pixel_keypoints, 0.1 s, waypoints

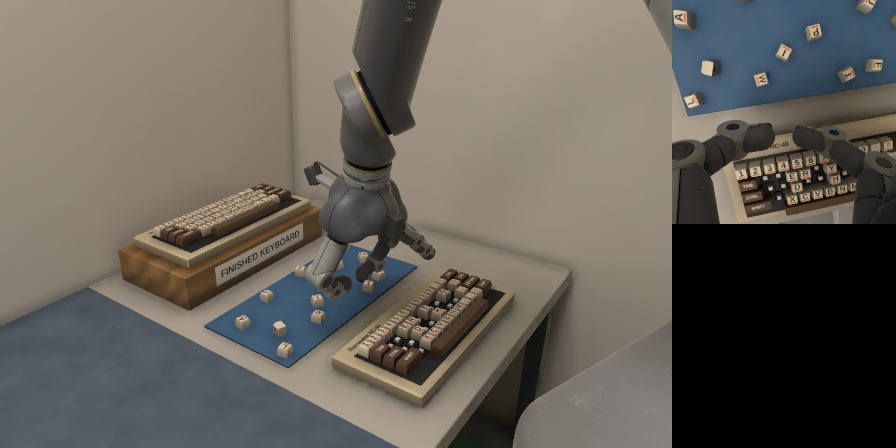R 24 83 835, -7 79 60, 74 -37 57, 16, tips 0 -21 157, 30 124 157, 0 18 160, -30 125 156. Camera 497, 0 -91 -41

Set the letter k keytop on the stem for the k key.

R502493486492593503512583489t500500500i500500500m500499500r500499500
